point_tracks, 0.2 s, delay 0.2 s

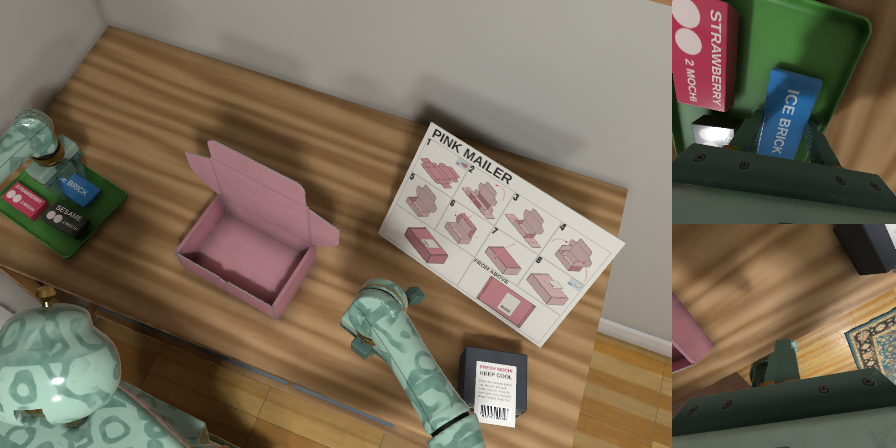R 64 225 1139, 0 46 89, 77 56 -29, 0. L -615 -93 1462, 1 45 89, 55 -75 38, 58. Base. Camera 2100, 0 -45 -89
0: (374.2, 326.2, 1.033)
1: (366.1, 343.6, 1.142)
2: (374.8, 350.5, 1.136)
10: (49.3, 154.4, 1.355)
11: (82.2, 171.0, 1.476)
12: (58.6, 195.0, 1.447)
base: (0.000, 0.000, 0.000)

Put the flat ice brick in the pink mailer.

10: (42.9, 141.1, 1.295)
11: (77.7, 160.0, 1.416)
12: (53.0, 183.0, 1.389)
